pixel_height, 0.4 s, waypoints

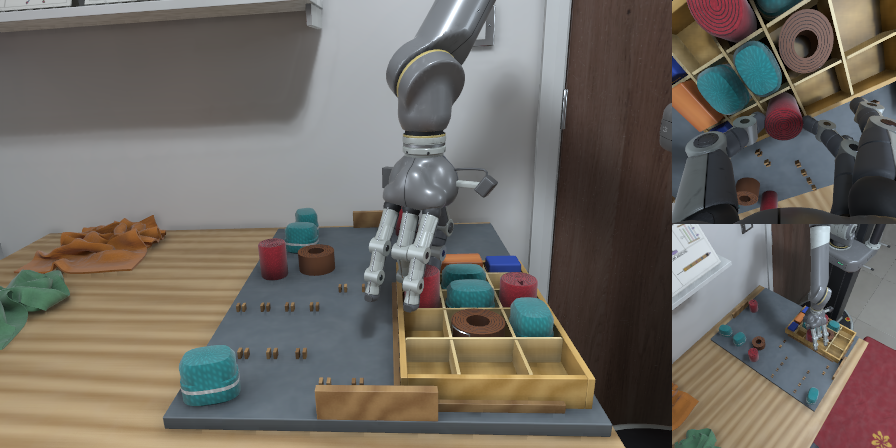R 112 314 707, -2 100 -2, -58 -3 -81, 47, tips 0 -36 175, 30 94 176, 0 33 177, -30 95 176. Camera 423, -2 31 95, 100 6 0

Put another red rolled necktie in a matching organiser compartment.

R421278094500500501498t500499500i500500500m500501500r500501500
